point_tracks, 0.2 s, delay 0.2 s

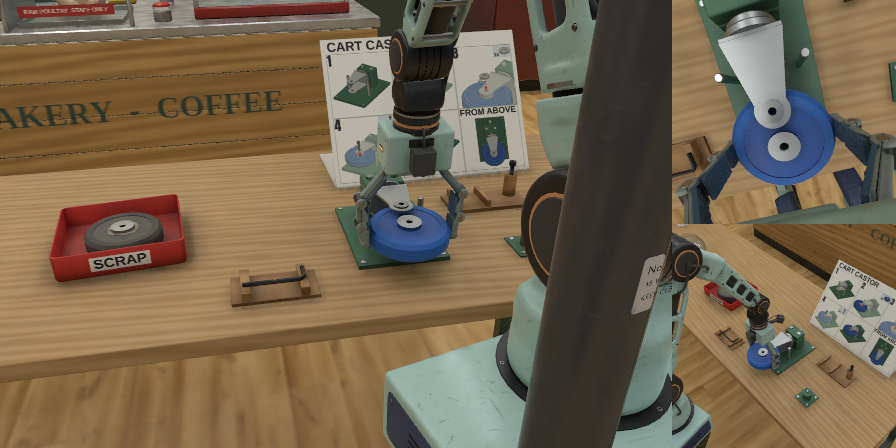R 111 18 922, 1 85 53, 98 -10 15, 124. Base. Camera 509, -1 -88 -47
0: (412.0, 164.7, 0.858)
1: (361.4, 240.0, 0.911)
2: (452.0, 230.2, 0.932)
base: (0.000, 0.000, 0.000)

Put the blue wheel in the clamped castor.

0: (410.5, 162.9, 0.864)
1: (363.7, 237.8, 0.916)
2: (447.8, 228.6, 0.936)
